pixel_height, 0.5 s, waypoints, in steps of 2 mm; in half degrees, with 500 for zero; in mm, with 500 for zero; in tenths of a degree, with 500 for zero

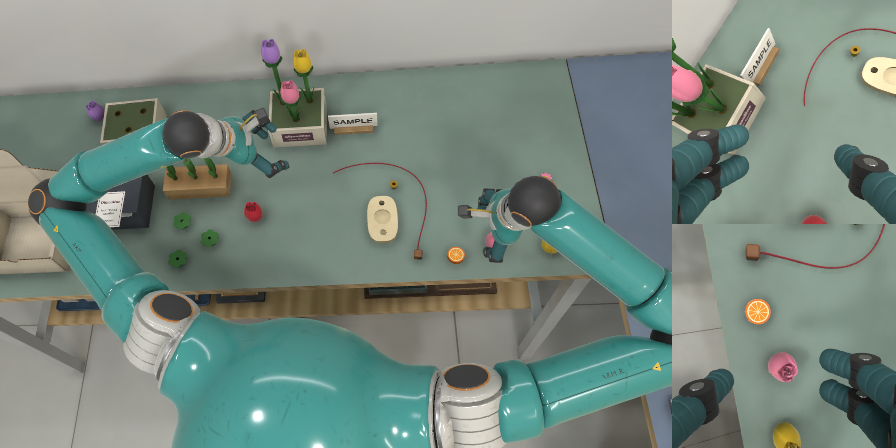R 188 1005 492, -11 95 30, 7 -29 95, 57, tips 0 -43 146, 12 32 147, -12 32 147. L -205 953 657, 42 80 43, 41 25 -88, 57, tips 0 43 146, 12 -32 147, -12 -32 147. Base. Camera 1908, -8 89 45, 100 9 0

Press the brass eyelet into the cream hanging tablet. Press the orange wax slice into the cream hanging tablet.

R475230438498460470488t500510500i500498500m500498500 L303150464511489511467t500477500i500512500m500512500 B500500500
